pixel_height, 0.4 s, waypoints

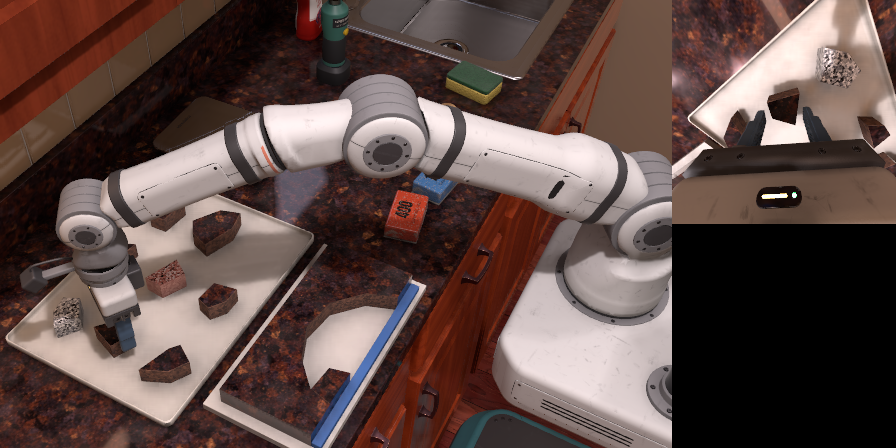R -286 954 726, 1 100 1, -50 0 87, 53. Camera 996, 1 71 70, 100 -2 0

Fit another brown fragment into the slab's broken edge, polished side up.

R120329033
